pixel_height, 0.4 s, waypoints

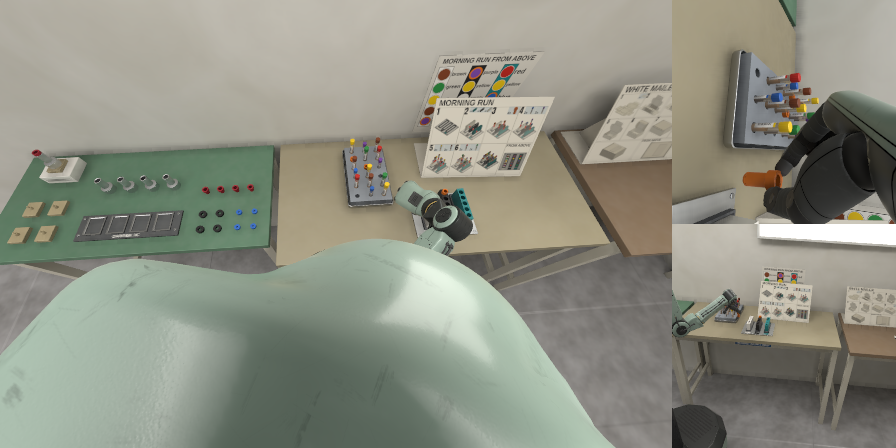R 261 718 438, 39 77 51, -79 -1 61, 6, tips 20 38 148, 21 73 150, 8 53 79, -14 50 70. Base. Camera 853, 0 90 43, 100 0 0

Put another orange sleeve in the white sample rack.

R434207128499501500494t501506499i501494498m500500500r500500500 B500500500
